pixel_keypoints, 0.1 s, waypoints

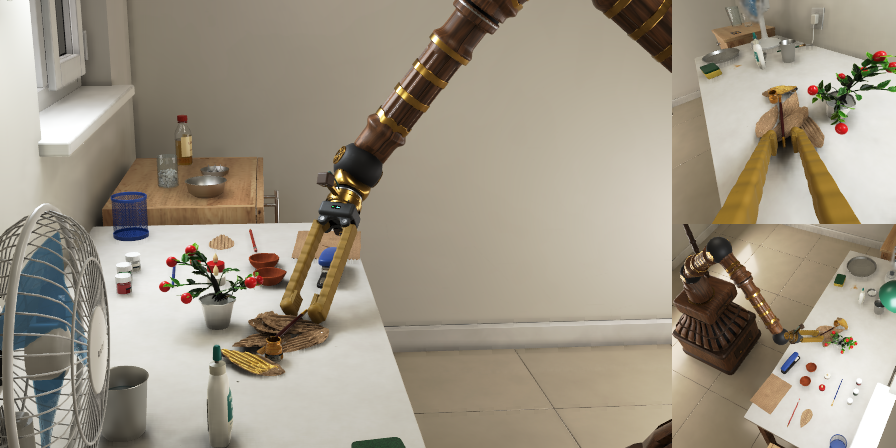R -56 147 1543, -31 81 -50, -92 -12 38, 28. Camera 598, 0 -96 -28

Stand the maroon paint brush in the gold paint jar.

R489539500473624503463622497
